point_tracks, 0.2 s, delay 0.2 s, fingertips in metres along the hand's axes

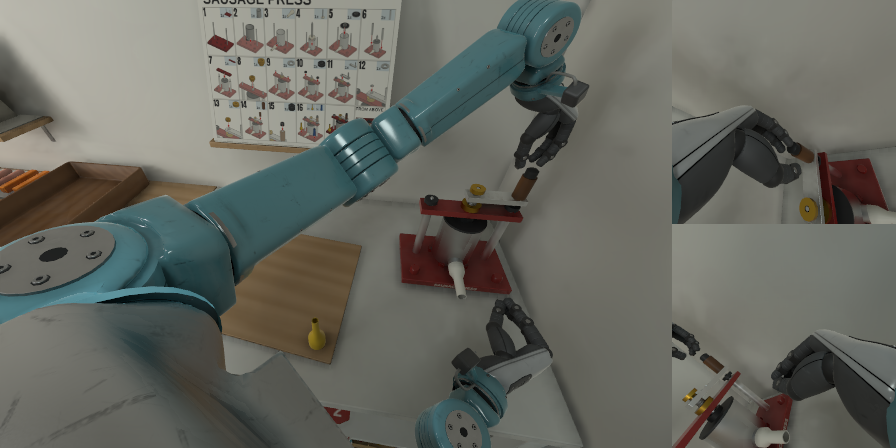R 280 138 446, 21 -61 76, 98 15 -15, 0, tips 14 42 123, 22 50 125, 4 50 125. L 355 -118 493, 0 74 68, -93 26 -28, 27, tips 15 -26 124, 24 -68 125, 6 -69 125. Base. Head 47 42. Camera 553, 0 -74 -67
0: (528.8, 383.8, 0.354)
1: (497.9, 305.2, 0.447)
2: (510.8, 307.6, 0.444)
3 thumb: (0.014, 0.042, 0.123)
4 index: (0.022, 0.050, 0.125)
5 middle: (0.004, 0.050, 0.125)
10: (567.2, 87.9, 0.412)
11: (519.7, 161.0, 0.487)
12: (538.4, 156.1, 0.500)
13 thumb: (0.015, -0.026, 0.124)
14 index: (0.024, -0.068, 0.125)
15 middle: (0.006, -0.069, 0.125)
base: (0.000, 0.000, 0.000)
head: (0.827, 0.739)

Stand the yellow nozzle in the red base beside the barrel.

0: (528.6, 383.7, 0.354)
1: (497.7, 305.1, 0.447)
2: (510.7, 307.5, 0.444)
3 thumb: (0.015, 0.043, 0.122)
4 index: (0.022, 0.049, 0.125)
5 middle: (0.004, 0.048, 0.124)
10: (527.9, 107.4, 0.400)
11: (485.3, 177.1, 0.480)
12: (505.6, 176.0, 0.482)
13 thumb: (0.015, -0.030, 0.123)
14 index: (0.024, -0.066, 0.125)
15 middle: (0.006, -0.066, 0.124)
